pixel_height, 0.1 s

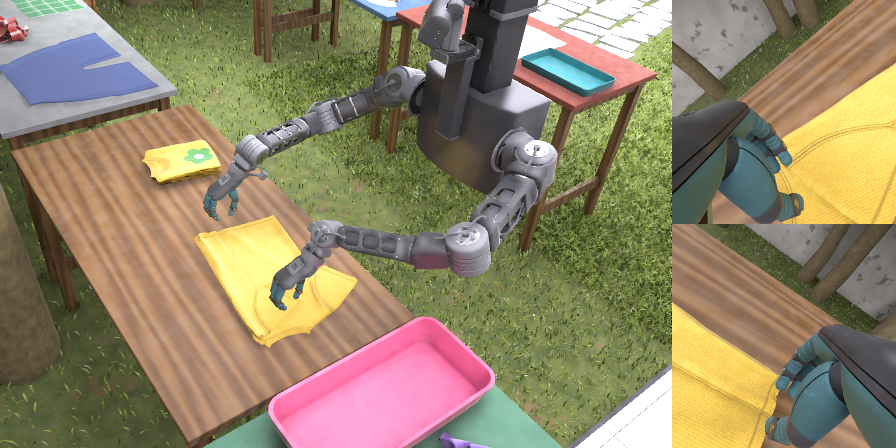R -266 1248 1542, -1 100 0, -88 -1 -48, 30, tips 15 24 124, 21 69 125, 4 70 125, -12 70 122. L -50 1247 1203, 0 100 0, 87 0 49, 32, tips 15 -24 124, 21 -70 126, 4 -70 125, -12 -71 121. Base. Camera 1335, 4 63 77, 100 -6 0

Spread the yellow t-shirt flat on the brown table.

R233211087500500500501t500500500i500500500m500499499r500500500 L299288087500500499501t500501500i500500500m500500500r500500500
